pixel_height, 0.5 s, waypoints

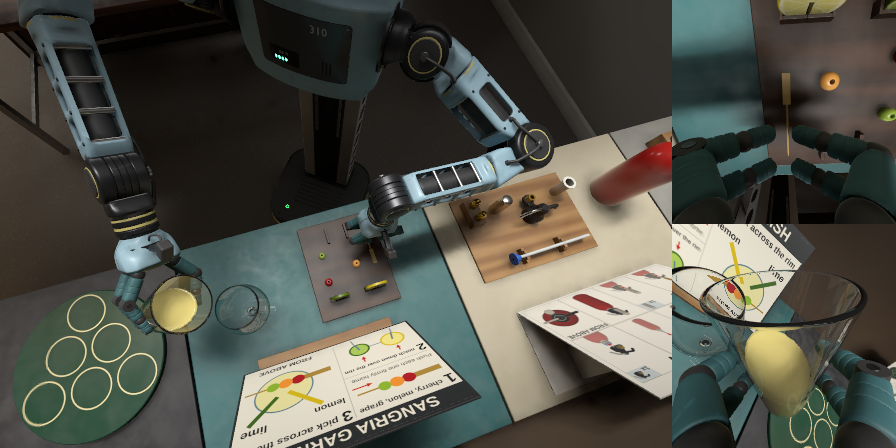R -250 556 37, 22 55 -81, -65 -54 -54, 66, tips 19 -40 131, 19 42 131, -19 40 131, -19 -39 131. L 123 743 230, 0 100 0, -97 0 -24, 13, tips 19 14 109, 19 -15 109, -19 -15 109, -19 15 109. Camera 795, 5 95 32, 100 -5 0

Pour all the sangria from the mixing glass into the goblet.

R166308251498501533485t500528494i500457488m500457487r500542487 L370232053500500500499t500500500i500500500m500500500r500500500
